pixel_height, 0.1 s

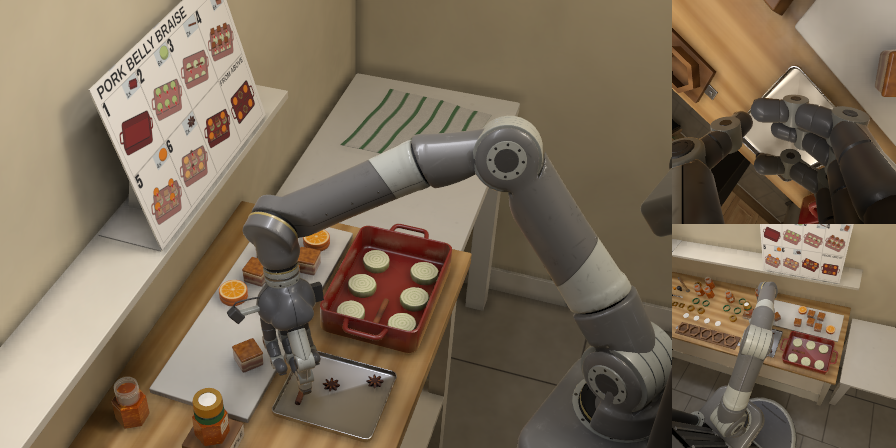R -84 1283 1127, 10 96 -27, -33 29 90, 20, tips 0 -47 176, 30 -18 147, 0 -3 167, -30 -18 147. Base. Camera 1376, -1 65 76, 100 1 0

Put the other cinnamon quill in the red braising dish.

R297368092500528500500t500500500i500499500m500500500r500499500 B500500500
